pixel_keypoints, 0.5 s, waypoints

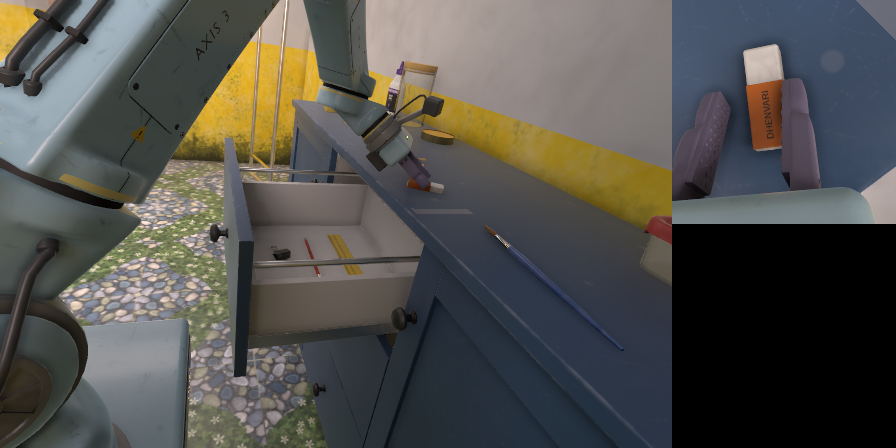R 146 -74 624, 68 72 14, -24 39 -89, 36. Camera 431, 15 -88 -44

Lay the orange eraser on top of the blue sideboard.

R535334482583407499581426465
